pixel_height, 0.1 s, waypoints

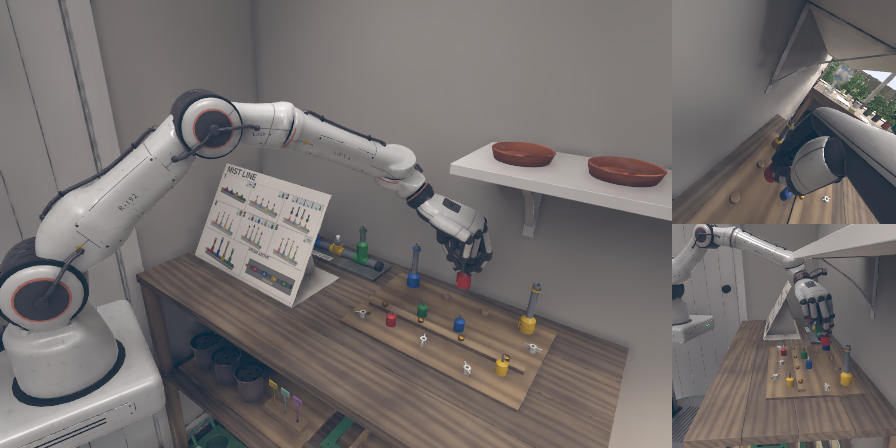R 310 494 869, 21 98 6, 88 -16 -44, 4, tips 21 52 176, 34 74 178, 9 80 178, -14 59 80, -31 59 73. Base. Camera 639, 1 41 91, 100 -2 0

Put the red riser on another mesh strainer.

R431236192498496500496t502515496i499494497m499492496r499501499l500500499 B500500500
